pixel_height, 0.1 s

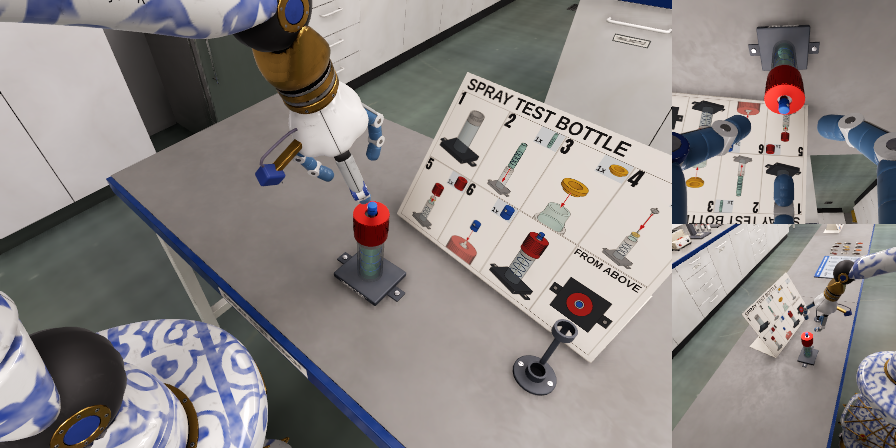R 9 330 425, 28 92 28, -28 -20 94, 60, tips 0 -38 146, 33 19 146, -33 19 146. Base. Camera 593, -3 71 71, 100 4 0

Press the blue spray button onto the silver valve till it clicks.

done
